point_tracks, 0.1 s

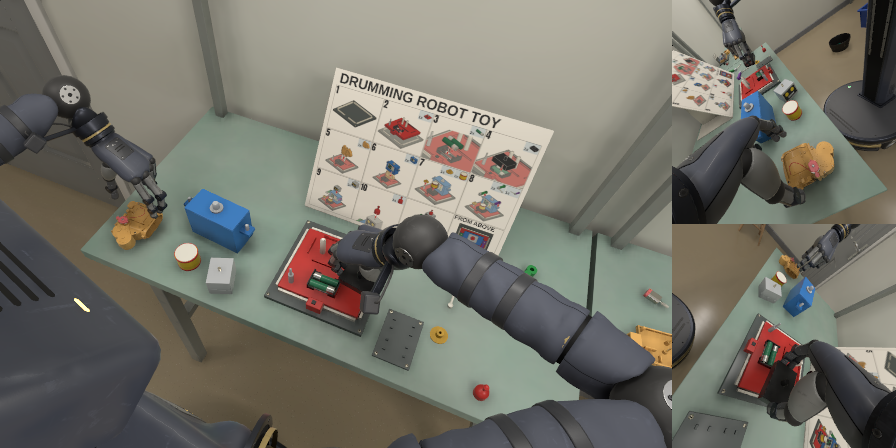R 43 95 800, 13 53 84, -82 -42 39, 59, tips 15 12 125, 23 85 126, 7 85 125, -10 43 56, -22 41 51. L -401 -44 902, -11 68 72, -93 -34 17, 83, tips 15 2 124, 23 -96 126, 7 -96 125, -10 -40 66, -21 -39 60. Base. Camera 1591, 5 -60 -80
0: (352.8, 242.9, 0.699)
1: (378.1, 286.8, 0.784)
2: (340.7, 266.3, 0.815)
3: (0.015, 0.012, 0.125)
4: (0.023, 0.085, 0.126)
5: (0.007, 0.085, 0.125)
6: (-0.010, 0.043, 0.056)
7: (-0.022, 0.041, 0.051)
10: (120.2, 153.3, 0.815)
11: (112.4, 192.6, 0.911)
12: (156.3, 209.6, 0.893)
13: (0.015, 0.002, 0.124)
14: (0.023, -0.096, 0.126)
15: (0.007, -0.096, 0.125)
16: (-0.010, -0.040, 0.066)
17: (-0.021, -0.039, 0.060)
base: (0.000, 0.000, 0.000)

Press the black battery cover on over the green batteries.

0: (323.4, 240.2, 0.708)
1: (349.1, 278.0, 0.801)
2: (317.0, 265.8, 0.820)
3: (0.019, 0.053, 0.113)
4: (0.022, 0.063, 0.123)
5: (0.005, 0.065, 0.121)
7: (-0.021, 0.041, 0.051)
10: (120.1, 153.4, 0.815)
11: (112.3, 192.7, 0.911)
12: (156.2, 209.6, 0.893)
14: (0.023, -0.096, 0.125)
15: (0.006, -0.096, 0.125)
